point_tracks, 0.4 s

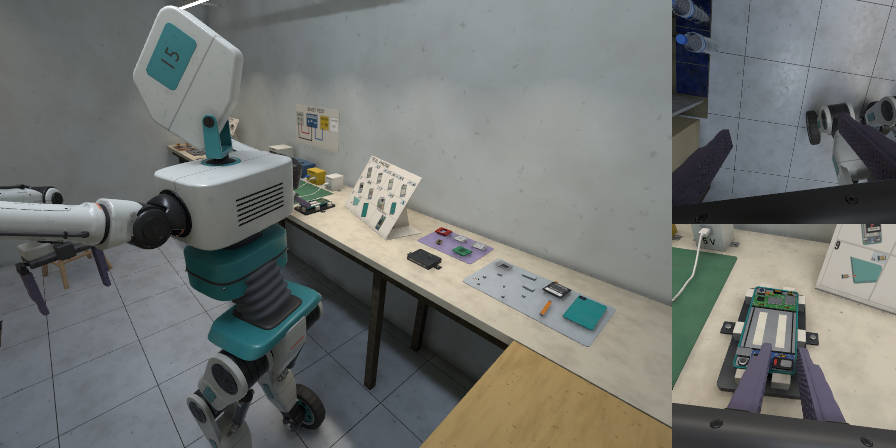R -151 -102 1631, 61 31 73, 65 34 -68, 30. L -667 181 831, -3 91 42, 52 -35 78, 128. Base. Camera 1446, 2 -91 -42
0: (288.1, 193.9, 1.543)
1: (302.2, 201.4, 1.648)
2: (308.1, 204.3, 1.614)
10: (60.3, 253.0, 0.781)
11: (106.7, 279.5, 0.889)
12: (40.5, 309.4, 0.774)
base: (0.000, 0.000, 0.000)

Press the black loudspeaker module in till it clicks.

0: (288.1, 192.5, 1.540)
1: (303.5, 200.7, 1.638)
2: (306.8, 202.4, 1.618)
